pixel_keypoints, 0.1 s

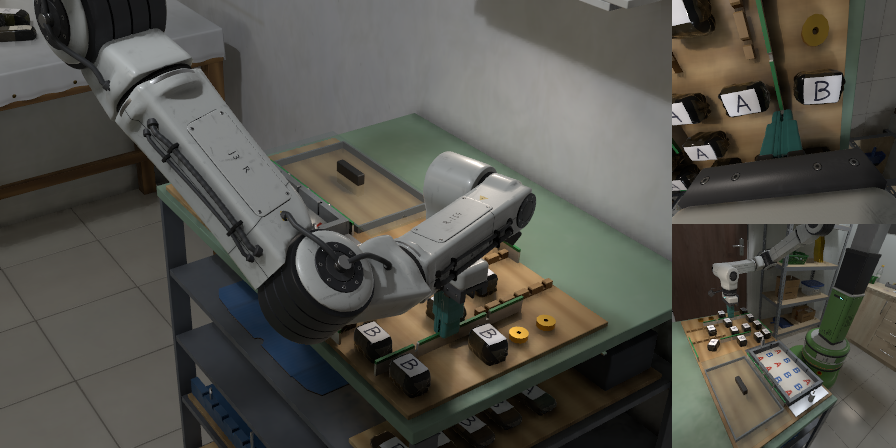R 155 142 1367, -1 85 52, 57 43 -70, 3. Base. Camera 871, 1 -86 -52

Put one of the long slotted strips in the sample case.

R616525494606628493614638495
